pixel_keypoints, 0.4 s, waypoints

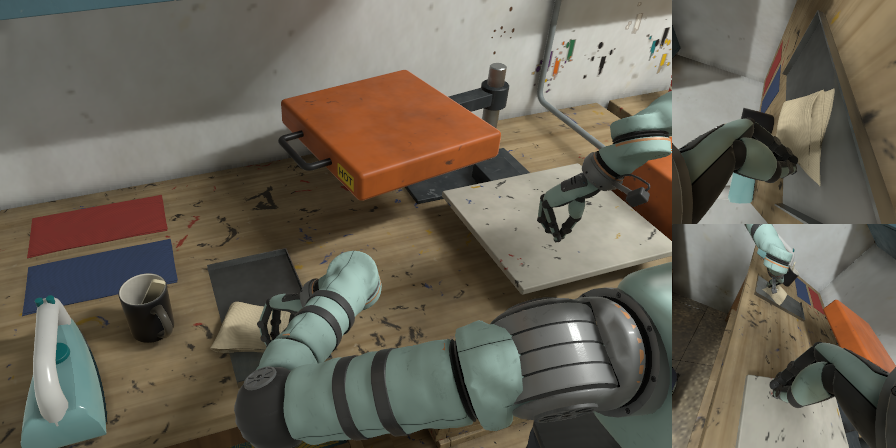R 368 17 1042, 11 81 58, -95 -8 29, 0, tips 9 36 104, 18 40 105, 3 43 105. L -103 196 1059, -32 88 35, 82 44 -36, 0, tips 11 -36 104, 18 -42 105, 3 -42 105. Camera 832, -1 -79 -61

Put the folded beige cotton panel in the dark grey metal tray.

R727422500t500503499i499499499m500498500 L459581507t502496499i500501499m500501499
